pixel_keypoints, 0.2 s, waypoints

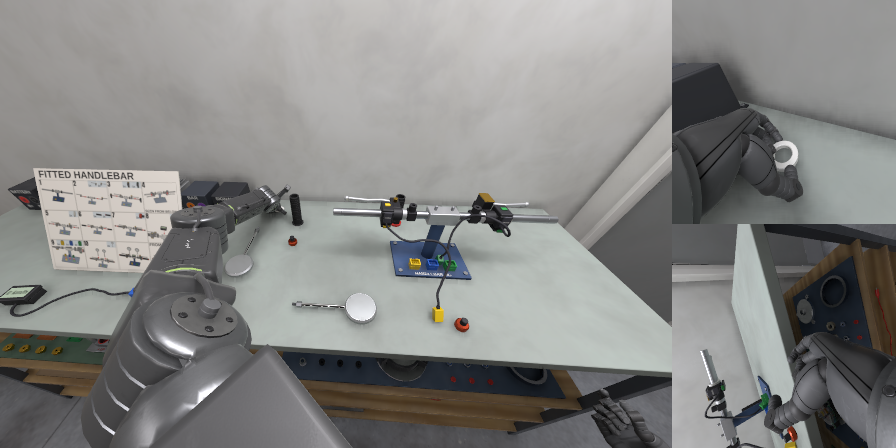R 508 314 415, -31 -85 43, 43 28 86, 31, tips 12 9 91, 13 69 91, 5 36 62, -8 34 55, -18 32 50. L -229 -58 927, 34 43 84, 72 45 -53, 22, tips 13 -15 91, 14 -62 92, 5 -37 63, -8 -34 56, -18 -33 50. Base. Head 43 40. Camera 550, 0 -77 -64

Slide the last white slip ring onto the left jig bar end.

R832869501779758506764744495t500500500i500500500m500500500l500500500 L426452496446478501442474492t500495498i501505497m500500497r500500497l500500499 B500500500
